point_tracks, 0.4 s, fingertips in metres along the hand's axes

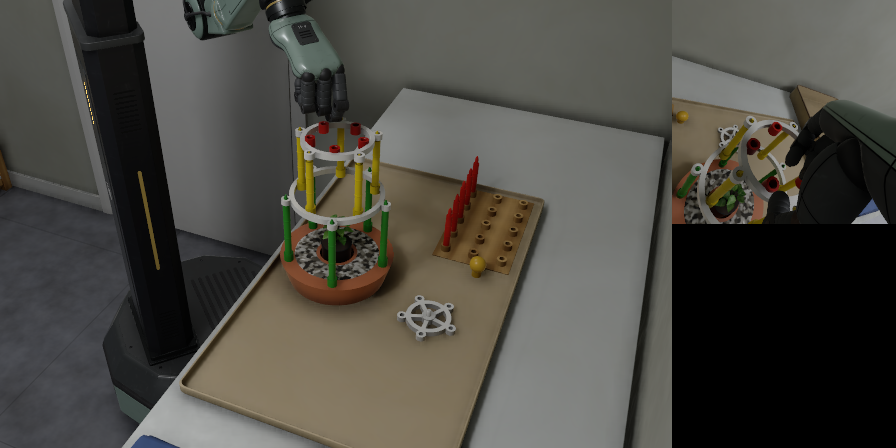R -26 -181 1208, 1 82 58, 51 50 -71, 19, tips 23 29 129, 23 83 130, 8 52 89, -13 48 79. Base. Camera 907, 0 -80 -60
0: (318.1, 46.1, 1.139)
1: (313.9, 110.3, 1.222)
2: (325.5, 119.5, 1.194)
3 thumb: (0.023, 0.029, 0.129)
4 index: (0.023, 0.083, 0.130)
5 middle: (0.008, 0.052, 0.089)
6 ring: (-0.013, 0.048, 0.079)
base: (0.000, 0.000, 0.000)

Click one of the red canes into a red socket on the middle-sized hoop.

0: (318.2, 42.2, 1.134)
1: (313.9, 106.8, 1.218)
2: (325.5, 116.0, 1.190)
base: (0.000, 0.000, -0.001)
